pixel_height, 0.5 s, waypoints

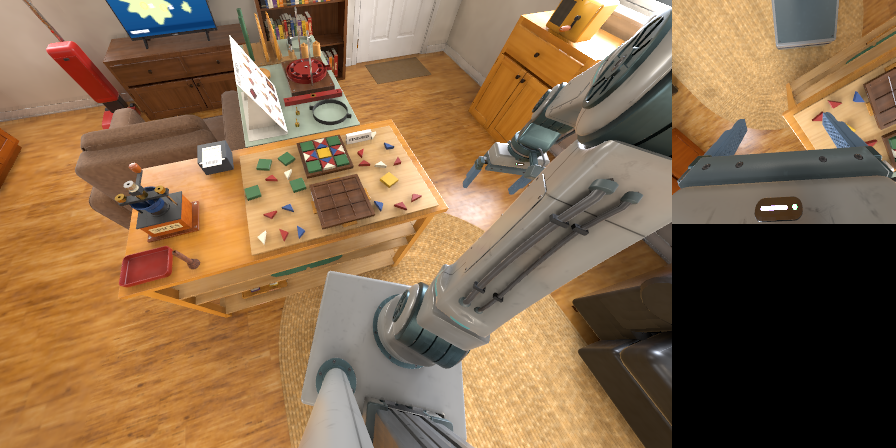R 416 481 383, 0 100 0, -98 0 19, 110. Base. Camera 757, 0 88 48, 100 0 0

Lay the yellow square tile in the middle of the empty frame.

R489185276 B563508653
